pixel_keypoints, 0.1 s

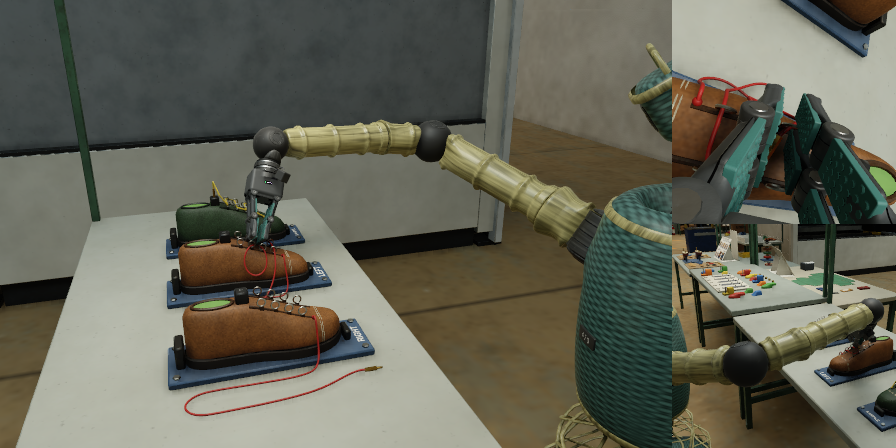R -179 22 1296, -9 93 -36, -90 -23 -37, 13. Camera 1426, -1 -94 -35

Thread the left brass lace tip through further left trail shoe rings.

R427446500427519501413514501
